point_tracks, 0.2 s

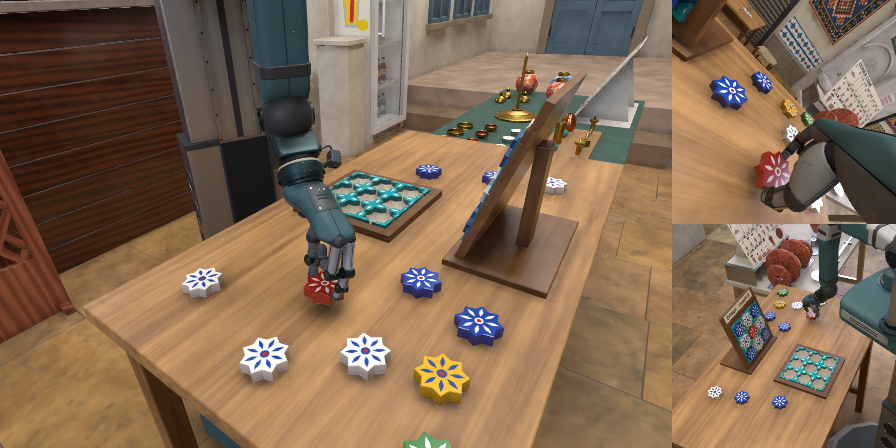R -15 80 570, -10 92 39, 56 38 -74, 29, tips 15 16 124, 15 76 125, 6 43 69. Base. Camera 392, -4 -87 -49
0: (332.9, 199.6, 0.524)
1: (315.1, 271.3, 0.588)
2: (333.9, 287.9, 0.552)
3: (0.015, 0.016, 0.124)
4: (0.015, 0.076, 0.125)
5: (0.006, 0.043, 0.069)
base: (0.000, 0.000, 0.000)

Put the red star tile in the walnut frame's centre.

0: (337.4, 178.9, 0.539)
1: (322.1, 253.5, 0.597)
2: (335.9, 263.7, 0.573)
3: (0.015, 0.022, 0.124)
4: (0.016, 0.071, 0.125)
5: (0.006, 0.043, 0.067)
